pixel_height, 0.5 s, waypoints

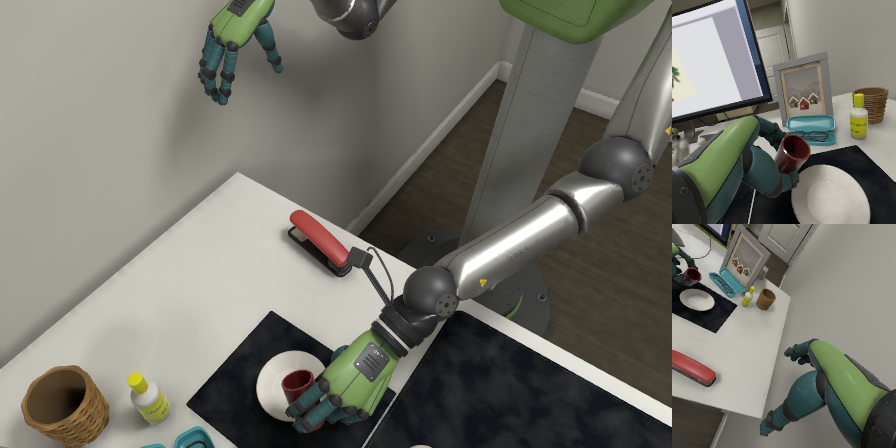R -136 478 705, 0 100 0, -71 0 -71, 96, tips 15 -12 123, 21 106 124, 4 106 125, -13 107 122, -28 104 102. L -37 678 261, -58 80 -12, 38 40 83, 35, tips 15 -19 124, 24 -69 125, 6 -69 125, -10 -42 56, -22 -42 51. Camera 765, 0 76 65, 100 0 0

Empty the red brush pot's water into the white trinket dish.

R249080287 L304406079467514478485t502482497i499509498m500507497r500500500l500500500
